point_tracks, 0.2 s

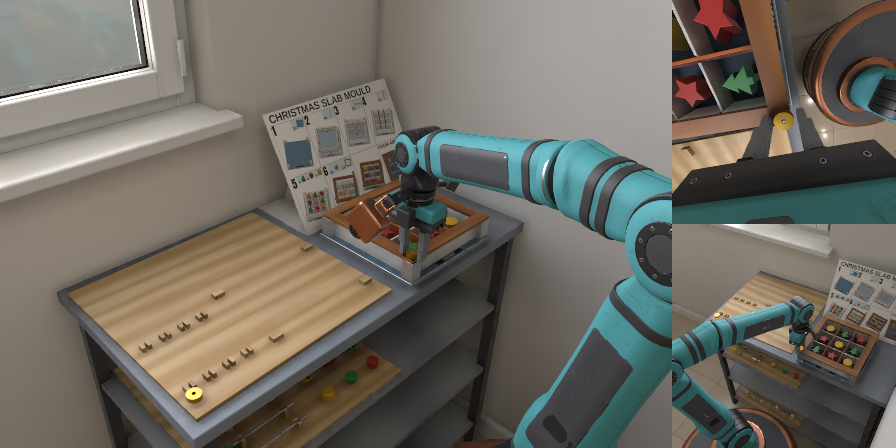R 158 56 1224, -1 86 51, 72 36 -59, 34. Camera 753, 1 -86 -51
0: (416.6, 198.7, 1.162)
1: (401.7, 245.2, 1.240)
2: (422.8, 255.4, 1.208)

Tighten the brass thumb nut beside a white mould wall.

0: (416.5, 198.6, 1.163)
1: (401.2, 245.5, 1.239)
2: (423.1, 255.1, 1.209)
